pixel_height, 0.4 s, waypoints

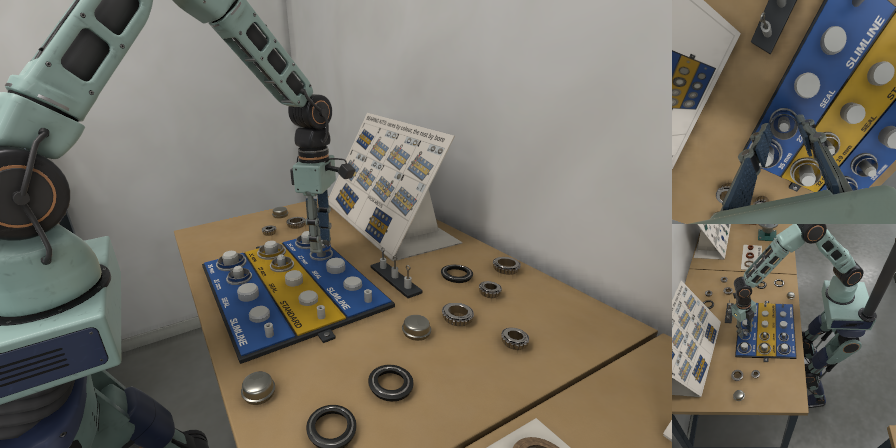R -59 392 812, 0 100 -1, -32 -1 -95, 44. Base. Camera 435, -2 40 91, 100 6 0

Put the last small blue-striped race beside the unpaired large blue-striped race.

R320239038500500499490 B500500500
